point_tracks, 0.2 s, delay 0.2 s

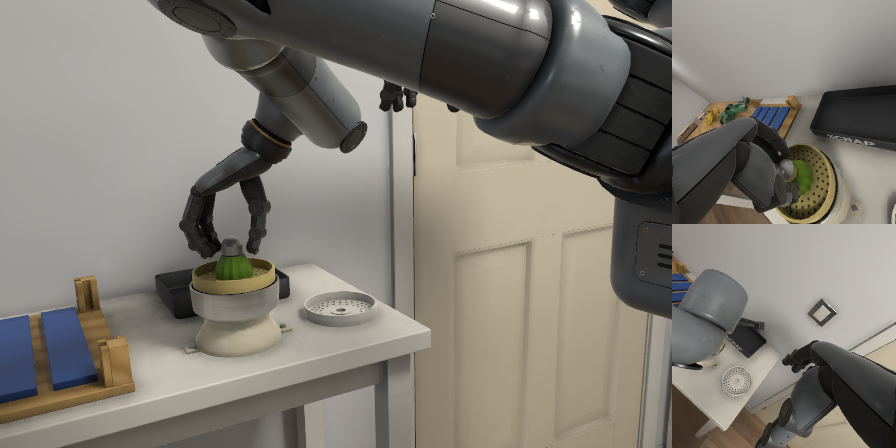R 110 -159 815, 4 97 22, -57 -16 81, 96, tips 17 -13 122, 29 106 123, 6 107 125, -18 107 121. L -138 26 838, 4 97 22, 99 -1 -16, 38, tips 17 -20 123, 26 -73 125, 6 -74 124, -15 -73 121. Base. Camera 344, -4 -97 -22
0: (419.8, 2.9, 0.788)
1: (452.4, 100.6, 0.768)
2: (391.7, 100.1, 0.862)
3: (0.017, -0.013, 0.122)
4: (0.029, 0.106, 0.123)
5: (0.006, 0.107, 0.125)
6: (-0.018, 0.107, 0.121)
10: (223.6, 152.2, 0.811)
11: (252.1, 242.1, 0.834)
12: (210.5, 242.2, 0.843)
13: (0.017, -0.020, 0.123)
14: (0.026, -0.073, 0.125)
15: (0.006, -0.074, 0.124)
16: (-0.015, -0.073, 0.121)
base: (0.000, 0.000, 0.000)

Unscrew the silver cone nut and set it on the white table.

0: (420.0, 2.8, 0.788)
1: (452.6, 100.6, 0.768)
2: (391.9, 100.0, 0.862)
10: (222.1, 152.3, 0.810)
11: (239.6, 246.5, 0.813)
12: (222.4, 238.3, 0.861)
